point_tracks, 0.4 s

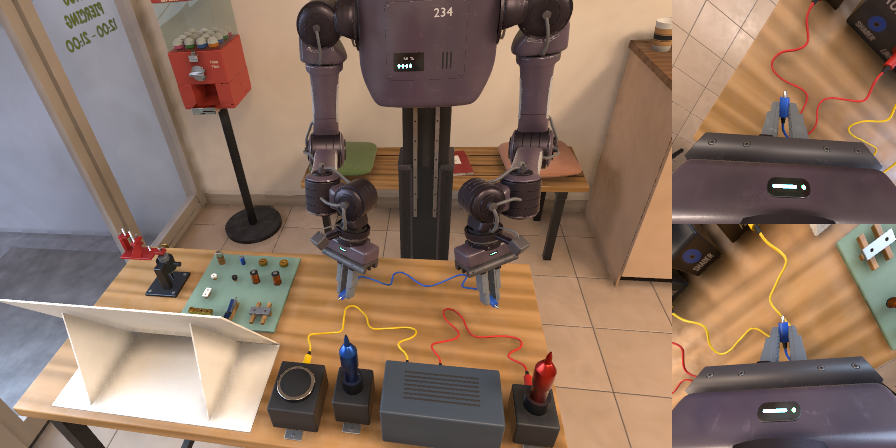R 21 139 956, -8 90 43, -74 -34 57, 13. L 306 143 902, 20 90 38, -92 31 -24, 13. Base. Camera 772, -11 -79 -61
0: (350.4, 238.7, 0.903)
1: (350.9, 292.2, 0.946)
2: (339.2, 285.6, 0.965)
10: (483.9, 241.3, 0.856)
11: (481.7, 297.7, 0.898)
12: (495.5, 292.0, 0.906)
base: (0.000, 0.000, 0.000)

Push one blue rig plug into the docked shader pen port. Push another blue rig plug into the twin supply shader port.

0: (353.7, 254.1, 0.874)
1: (356.3, 308.0, 0.918)
2: (347.4, 305.4, 0.926)
10: (482.3, 257.9, 0.828)
11: (477.7, 314.4, 0.872)
12: (487.9, 312.8, 0.872)
